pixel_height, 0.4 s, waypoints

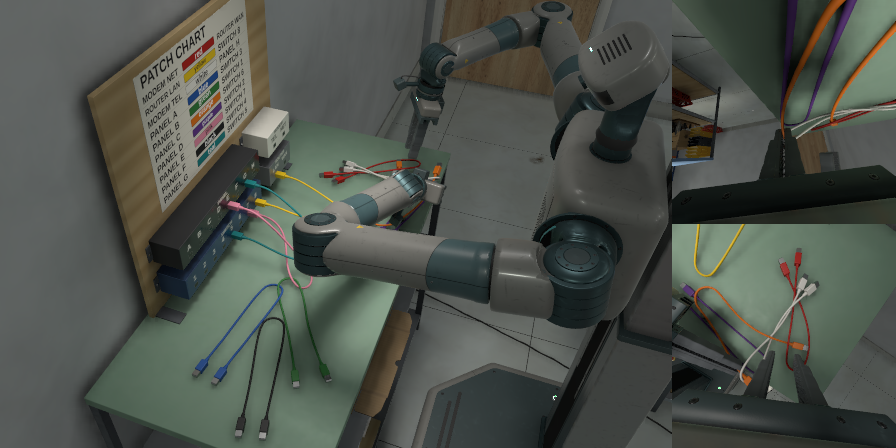R 223 970 1374, -15 99 -2, -9 1 100, 34. L 269 1014 1276, 39 54 75, -89 0 46, 4. Base. Camera 1054, 1 67 74, 100 -2 0

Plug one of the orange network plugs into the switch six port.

R412152070501497499498 L430184039500500500496 B500500500
